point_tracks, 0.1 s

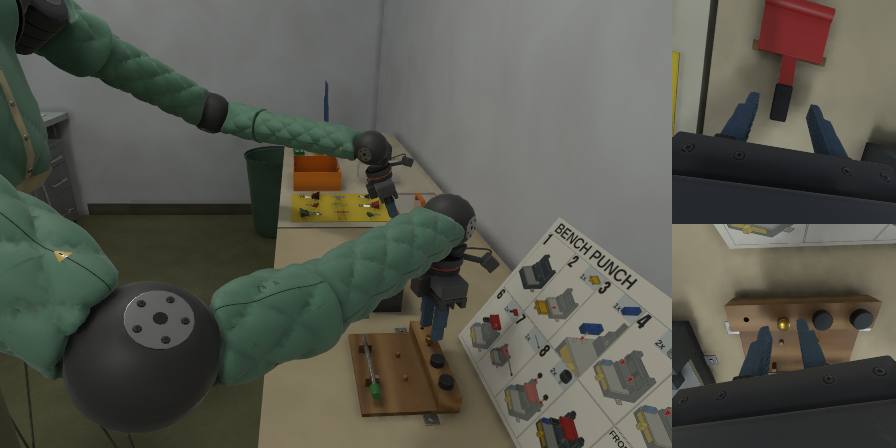R 172 185 802, -4 91 40, 28 39 -87, 30. L 160 -20 1232, 34 85 41, 8 41 -91, 57. Base. Camera 1349, 3 -91 -41
0: (439.4, 267.4, 0.754)
1: (424.3, 317.6, 0.824)
2: (437.5, 334.3, 0.780)
10: (380.2, 177.3, 1.182)
11: (395.8, 221.5, 1.197)
12: (390.3, 210.4, 1.267)
base: (0.000, 0.000, 0.000)

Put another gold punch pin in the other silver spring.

0: (437.8, 275.9, 0.761)
1: (423.1, 324.8, 0.832)
2: (436.2, 341.8, 0.788)
10: (380.3, 177.3, 1.182)
11: (395.9, 221.5, 1.197)
12: (390.4, 210.4, 1.267)
